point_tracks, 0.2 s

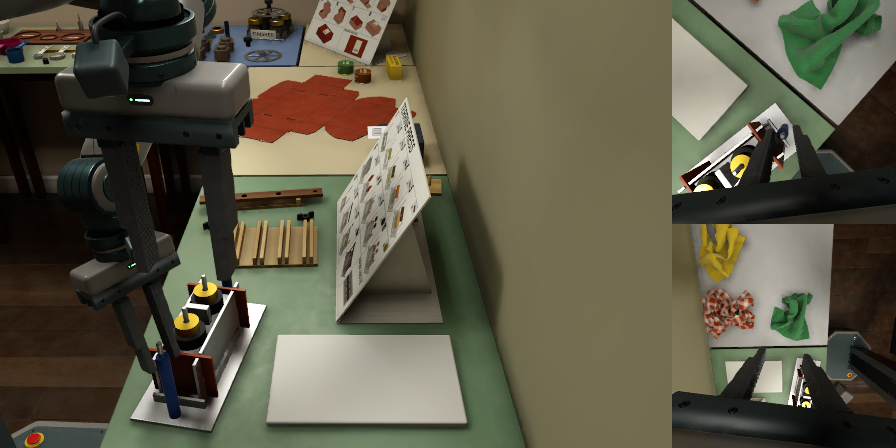R -128 29 529, 1 84 55, -98 -9 16, 60. L -249 185 875, 19 90 39, -66 42 -63, 30. Base. Camera 758, -1 -84 -54
0: (161.3, 126.8, 0.463)
1: (229.6, 261.2, 0.522)
2: (140.9, 252.2, 0.535)
10: (131.0, 280.9, 0.828)
11: (143.4, 364.1, 0.859)
12: (172.9, 344.7, 0.891)
base: (0.000, 0.000, 0.000)

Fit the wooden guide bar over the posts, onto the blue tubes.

0: (161.2, 126.4, 0.463)
1: (229.6, 260.8, 0.522)
2: (140.9, 251.9, 0.535)
10: (126.6, 251.4, 0.811)
11: (140.1, 337.1, 0.844)
12: (169.6, 317.8, 0.876)
